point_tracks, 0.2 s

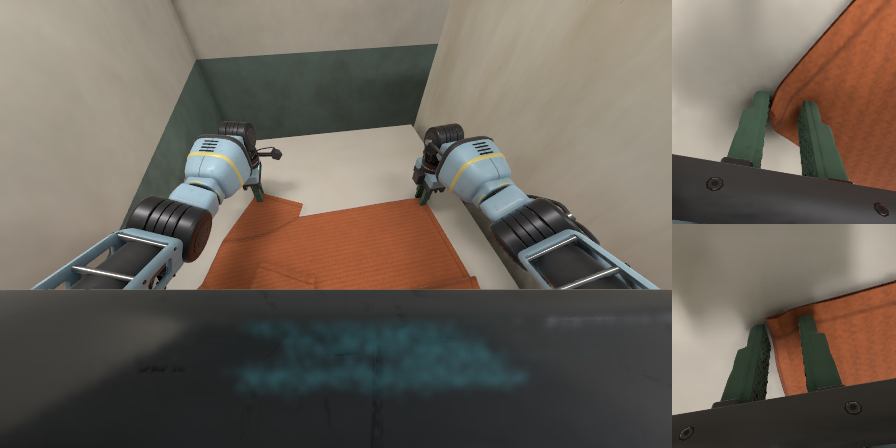R 275 -83 740, 2 62 78, 18 77 -61, 24. L -249 -96 749, 1 62 79, 16 77 -61, 24. Base. Head 0 54. Camera 715, 0 -58 -81
0: (431.5, 167.0, 0.646)
1: (417.3, 192.5, 0.753)
2: (422.8, 202.0, 0.726)
10: (247.6, 163.6, 0.655)
11: (258.6, 198.5, 0.736)
12: (259.2, 189.2, 0.762)
base: (0.000, 0.000, 0.000)
head: (-0.001, 0.950)

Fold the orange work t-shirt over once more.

0: (431.8, 168.4, 0.646)
1: (418.0, 194.3, 0.751)
2: (422.7, 202.6, 0.728)
10: (247.8, 164.8, 0.654)
11: (258.8, 199.0, 0.737)
12: (259.3, 190.9, 0.760)
head: (0.001, 0.950)
